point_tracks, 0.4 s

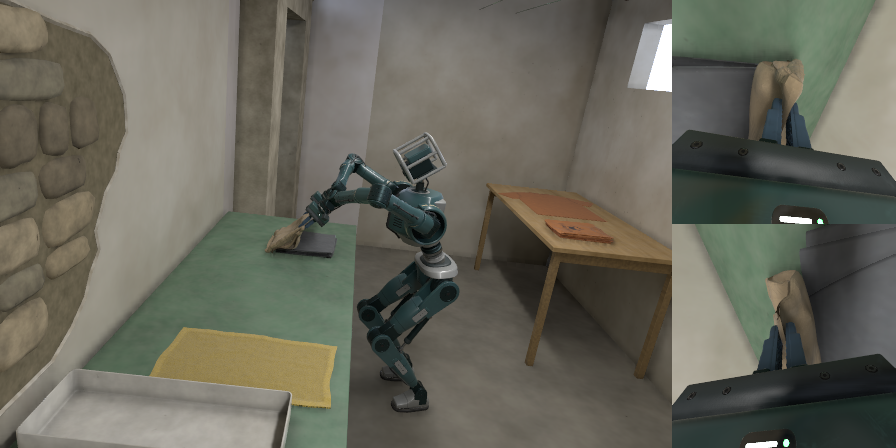R -144 -45 2432, -75 61 23, 65 73 20, 7. L -155 14 2255, -75 62 23, -66 -72 -20, 7. Base. Camera 866, 10 -95 -31
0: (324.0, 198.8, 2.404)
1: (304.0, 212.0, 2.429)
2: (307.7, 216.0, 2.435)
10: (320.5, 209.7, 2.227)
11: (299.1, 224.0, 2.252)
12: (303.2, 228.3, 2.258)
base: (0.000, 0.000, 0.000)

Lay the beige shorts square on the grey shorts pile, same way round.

0: (324.8, 199.8, 2.406)
1: (304.9, 213.1, 2.432)
2: (308.3, 216.8, 2.437)
10: (321.4, 211.1, 2.230)
11: (300.0, 225.3, 2.255)
12: (303.7, 229.3, 2.260)
